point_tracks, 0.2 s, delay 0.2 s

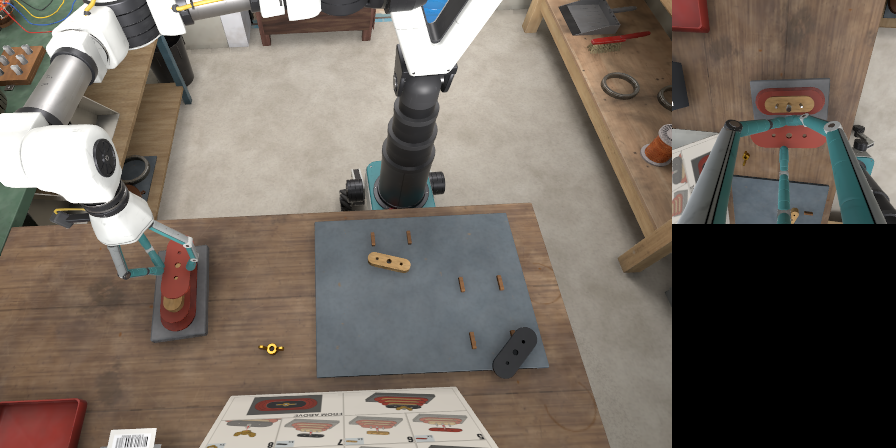R -319 80 740, -1 55 84, 41 -76 50, 26, tips 0 -2 199, 4 4 200, -44 25 200. Base. Camera 822, -3 -49 -87
0: (132.0, 232.0, 0.639)
1: (151.1, 277.6, 0.728)
2: (167.0, 256.9, 0.751)
3: (0.000, -0.002, 0.199)
4: (0.004, 0.004, 0.200)
5: (-0.044, 0.025, 0.200)
base: (0.000, 0.000, 0.000)

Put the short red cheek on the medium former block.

0: (123.4, 239.0, 0.637)
1: (148.2, 281.0, 0.730)
2: (163.6, 257.5, 0.752)
3: (0.000, 0.015, 0.192)
4: (-0.020, -0.012, 0.187)
5: (-0.022, 0.013, 0.197)
